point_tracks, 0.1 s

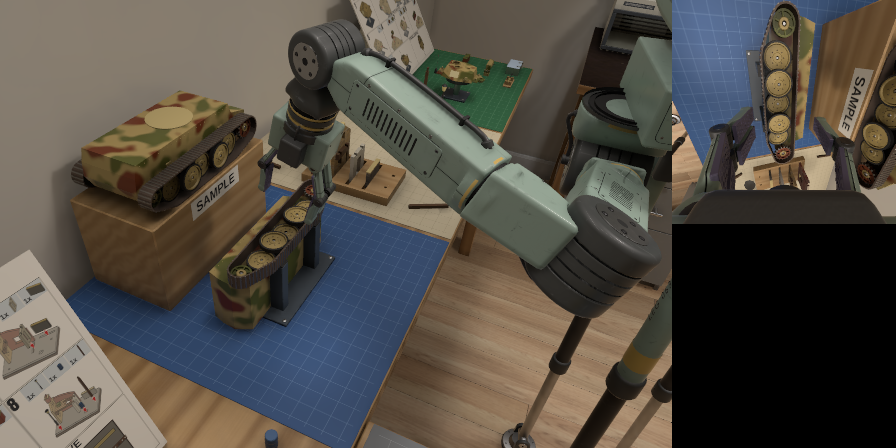R -69 -44 807, -24 63 74, -86 -48 13, 76. Base. Camera 667, 4 -78 -63
0: (304.9, 134.1, 0.718)
1: (316.5, 209.1, 0.801)
2: (262.4, 178.9, 0.814)
base: (0.000, 0.000, 0.000)

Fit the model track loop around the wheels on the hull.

0: (337.8, 130.5, 0.694)
1: (328.3, 195.3, 0.796)
2: (277.9, 154.3, 0.787)
